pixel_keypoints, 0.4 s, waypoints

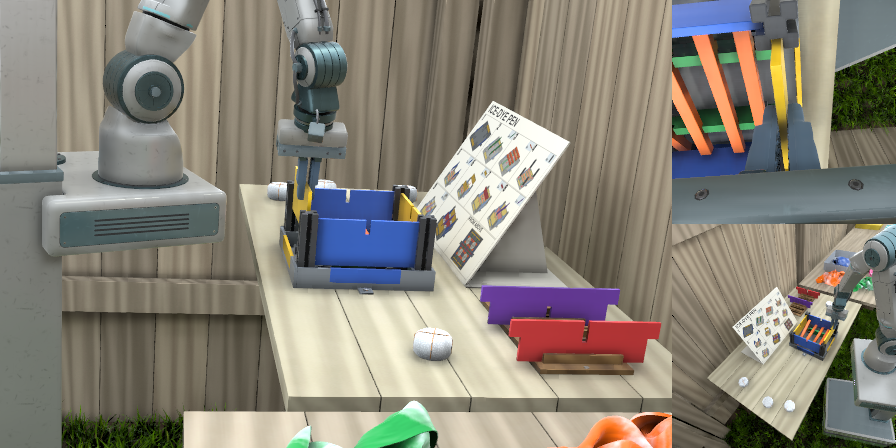R -51 -55 1612, -12 88 46, -98 -4 -17, 5. Base. Camera 544, 8 -96 -28

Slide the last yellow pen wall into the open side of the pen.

R474387507473484506462483507 B500500500
